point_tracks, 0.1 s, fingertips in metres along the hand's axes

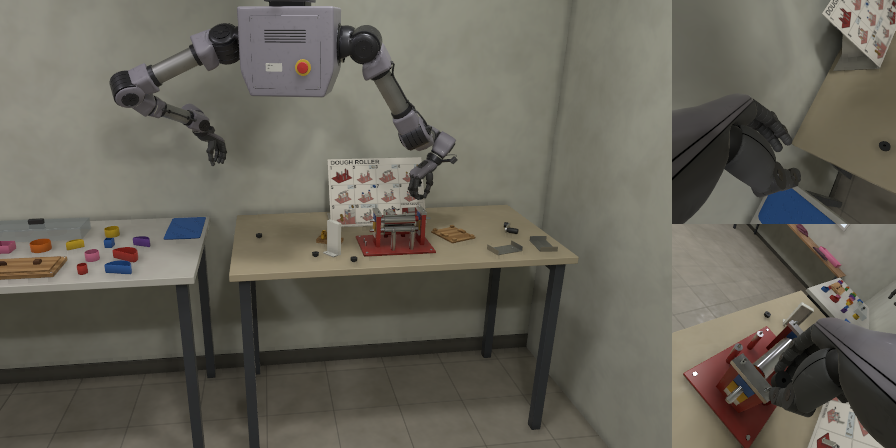R 332 -111 2158, -1 94 33, -91 13 -40, 18, tips 15 30 124, 22 63 125, 5 63 125, -12 43 56, -28 40 50. L -473 -249 2195, 0 94 35, -46 31 -83, 31, tips 15 -24 124, 23 -70 125, 5 -70 125, -13 -70 121, -33 -71 109. Base. Camera 822, 0 -94 -34
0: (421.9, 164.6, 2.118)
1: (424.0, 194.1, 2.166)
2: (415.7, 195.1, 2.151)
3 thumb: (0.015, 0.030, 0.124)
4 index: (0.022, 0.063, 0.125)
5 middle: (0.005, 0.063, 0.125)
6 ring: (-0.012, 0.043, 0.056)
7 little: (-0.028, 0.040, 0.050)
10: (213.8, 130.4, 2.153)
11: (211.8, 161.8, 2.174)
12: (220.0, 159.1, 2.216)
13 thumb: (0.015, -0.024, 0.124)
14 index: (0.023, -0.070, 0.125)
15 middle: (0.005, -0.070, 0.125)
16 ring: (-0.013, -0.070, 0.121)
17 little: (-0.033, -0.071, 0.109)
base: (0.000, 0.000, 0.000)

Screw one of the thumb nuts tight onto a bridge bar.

0: (421.4, 166.5, 2.121)
1: (422.1, 196.1, 2.166)
2: (417.0, 196.8, 2.156)
3 thumb: (0.016, 0.046, 0.120)
4 index: (0.021, 0.055, 0.123)
5 middle: (0.005, 0.055, 0.122)
7 little: (-0.027, 0.040, 0.051)
10: (213.8, 130.3, 2.153)
11: (211.8, 161.8, 2.174)
12: (220.1, 159.1, 2.216)
14 index: (0.022, -0.070, 0.125)
15 middle: (0.005, -0.069, 0.125)
16 ring: (-0.012, -0.070, 0.121)
